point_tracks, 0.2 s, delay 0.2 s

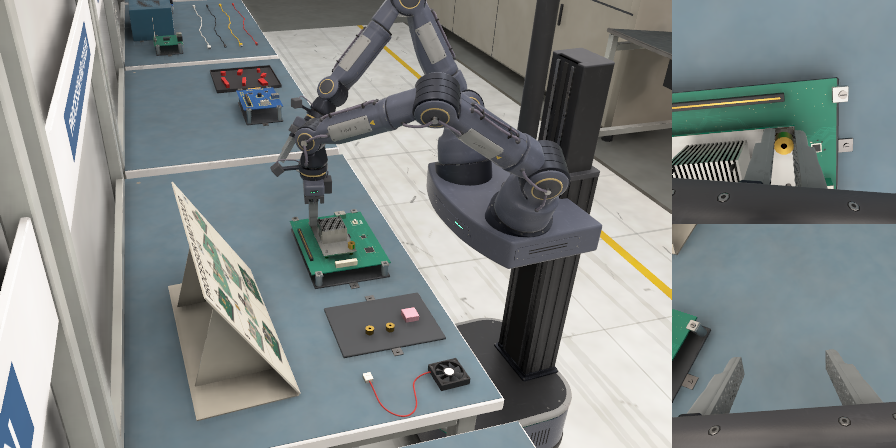R -121 -166 1802, -50 86 5, -63 -41 67, 78. L -56 -13 1644, -1 85 52, -9 -52 85, 16. Base. Camera 908, 0 -86 -52
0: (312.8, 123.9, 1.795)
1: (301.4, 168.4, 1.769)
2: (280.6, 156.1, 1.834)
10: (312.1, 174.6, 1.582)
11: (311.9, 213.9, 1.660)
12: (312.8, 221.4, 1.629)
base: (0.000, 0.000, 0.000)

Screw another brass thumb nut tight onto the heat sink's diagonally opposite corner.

0: (312.9, 124.0, 1.795)
1: (301.4, 168.5, 1.769)
2: (280.6, 156.1, 1.834)
10: (312.1, 174.8, 1.581)
11: (315.6, 216.2, 1.649)
12: (309.7, 219.1, 1.638)
